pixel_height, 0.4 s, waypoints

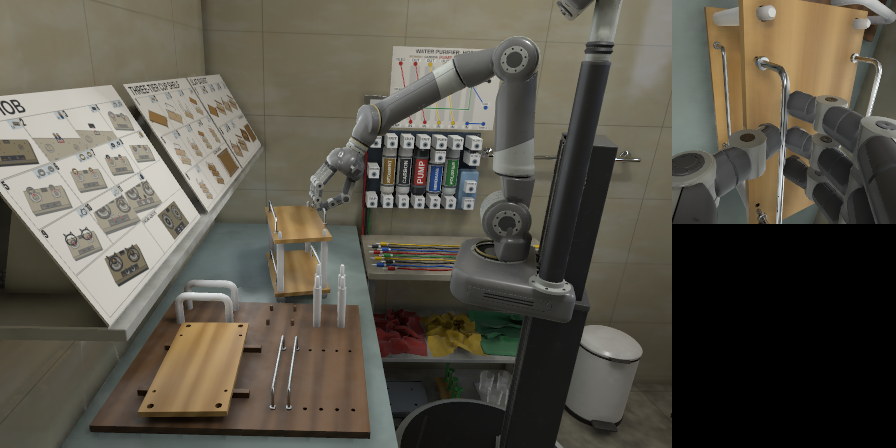R -27 386 1276, -50 86 -12, -83 -51 -20, 0, tips 0 -13 175, 30 10 178, 0 10 178, -30 10 178. Camera 647, 1 33 94, 100 -3 0

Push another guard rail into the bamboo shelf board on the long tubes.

R321203257500501502499t500520489i500488495m500490496r500488495
